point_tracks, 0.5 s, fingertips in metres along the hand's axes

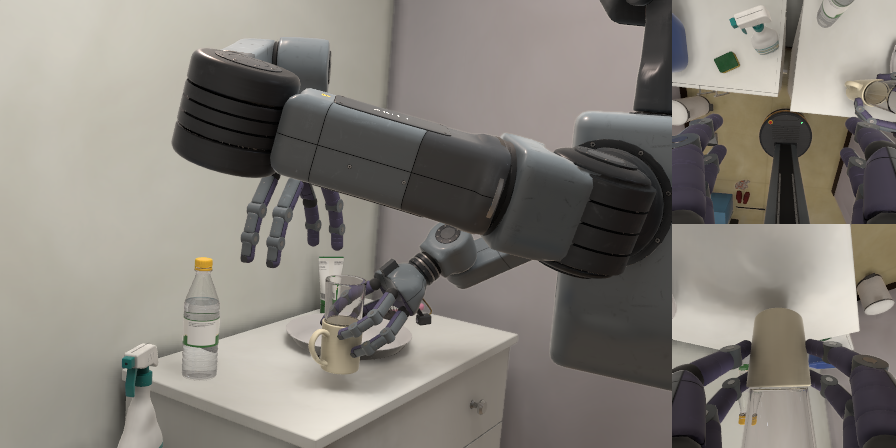R 16 201 1498, -77 61 -20, 38 17 -91, 62, tips 22 -47 175, 22 34 175, -22 34 175, -22 -46 176. L -61 33 1233, -6 98 16, 51 -11 86, 151, tips 22 88 176, 22 -88 176, -22 -88 176, -22 88 176. Camera 544, 6 -98 -16
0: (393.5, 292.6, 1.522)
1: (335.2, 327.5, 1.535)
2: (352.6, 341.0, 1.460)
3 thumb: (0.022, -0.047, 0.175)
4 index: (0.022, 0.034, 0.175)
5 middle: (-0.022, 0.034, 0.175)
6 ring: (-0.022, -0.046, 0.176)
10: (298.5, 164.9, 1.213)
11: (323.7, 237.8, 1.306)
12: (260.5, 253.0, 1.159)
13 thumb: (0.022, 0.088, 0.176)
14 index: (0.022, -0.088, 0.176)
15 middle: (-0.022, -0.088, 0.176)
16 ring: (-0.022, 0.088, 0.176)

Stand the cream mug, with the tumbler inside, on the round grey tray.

0: (401.2, 265.1, 1.607)
1: (347.4, 299.5, 1.613)
2: (361.4, 308.8, 1.553)
3 thumb: (0.022, -0.029, 0.173)
4 index: (0.022, 0.002, 0.163)
5 middle: (-0.022, 0.002, 0.164)
6 ring: (-0.022, -0.007, 0.165)
10: (299.0, 164.7, 1.212)
11: (324.2, 237.6, 1.305)
12: (261.0, 252.9, 1.158)
